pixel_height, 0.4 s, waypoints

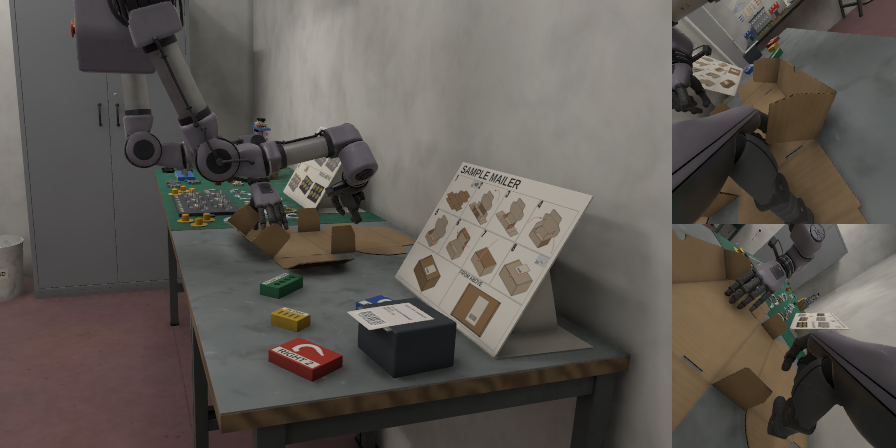R 46 328 1492, 23 92 32, -41 -21 89, 22, tips 15 21 109, 23 71 110, 5 44 74, -11 40 66, -27 38 59. L -198 406 1641, 4 100 0, -41 2 91, 96, tips 15 13 122, 26 -106 124, 5 -113 124, -16 -107 122, -39 -101 104. Base. Camera 420, 1 23 97, 100 -3 0

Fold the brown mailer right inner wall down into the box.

R349217091500500500501t500500500i500500500m500500499r500500500l500500500 L260233005501500502495t499495501i500501501m500515503r500501500l500499500 B500500500
